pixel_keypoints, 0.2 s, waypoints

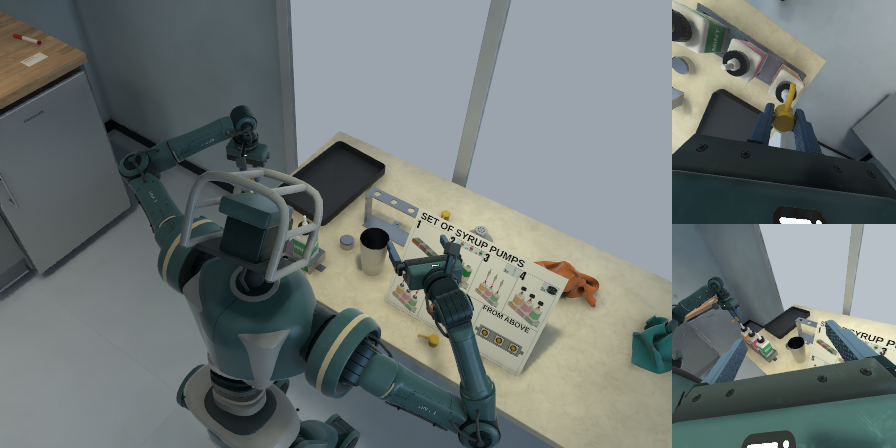R 178 45 1285, -21 -55 81, 98 -12 17, 110. L -248 -136 1724, -1 67 74, -96 -22 19, 28. Base. Camera 1420, 1 -67 -74

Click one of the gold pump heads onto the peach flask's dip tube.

R599581500 L410384501408429502419435500 B500500500
